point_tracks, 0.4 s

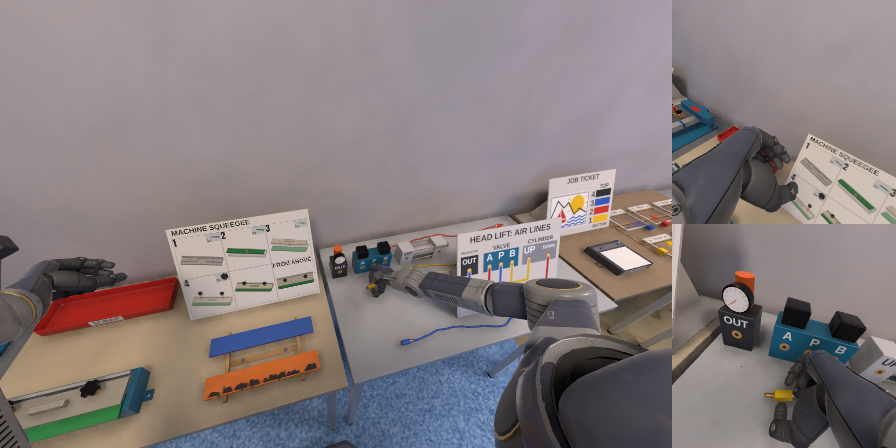R 127 228 871, -38 71 60, -7 -66 74, 15, tips 17 26 107, 17 68 108, 6 43 74, -10 40 66, -21 39 60. L -431 93 461, 34 8 94, 88 32 -35, 26, tips 15 -26 125, 21 -67 125, 4 -67 125, -12 -68 122, -28 -70 109. Base. Camera 749, 0 -75 -67
0: (386.8, 266.1, 0.799)
1: (370.9, 290.2, 0.858)
2: (369.2, 282.0, 0.884)
3: (0.017, 0.026, 0.107)
4: (0.017, 0.068, 0.108)
5: (0.006, 0.043, 0.074)
6: (-0.010, 0.040, 0.066)
7: (-0.021, 0.039, 0.060)
10: (9.3, 280.8, 0.349)
11: (116.8, 276.4, 0.453)
12: (103.5, 266.9, 0.469)
13: (0.015, -0.026, 0.125)
14: (0.021, -0.067, 0.125)
15: (0.004, -0.067, 0.125)
16: (-0.012, -0.068, 0.122)
17: (-0.028, -0.070, 0.109)
base: (0.000, 0.000, 0.000)

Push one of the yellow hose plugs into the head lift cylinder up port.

0: (386.6, 267.0, 0.802)
1: (370.8, 291.0, 0.860)
2: (369.1, 282.8, 0.886)
3: (0.017, 0.025, 0.106)
4: (0.017, 0.067, 0.108)
5: (0.006, 0.044, 0.075)
6: (-0.011, 0.040, 0.066)
10: (9.2, 280.8, 0.349)
11: (116.7, 276.4, 0.453)
12: (103.5, 267.0, 0.469)
14: (0.021, -0.067, 0.126)
17: (-0.027, -0.071, 0.109)
